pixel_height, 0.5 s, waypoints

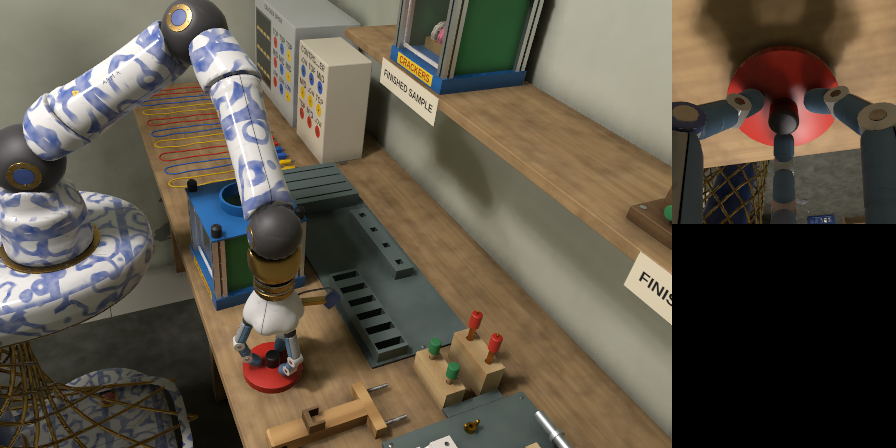R -50 711 604, 0 100 0, -29 0 -96, 36, tips 0 -26 147, 23 13 147, -23 13 146. Base. Camera 737, 4 59 81, 100 -7 0

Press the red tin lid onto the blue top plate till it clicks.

R272355026500500501481t500510500i491494500m507497500 B500500500
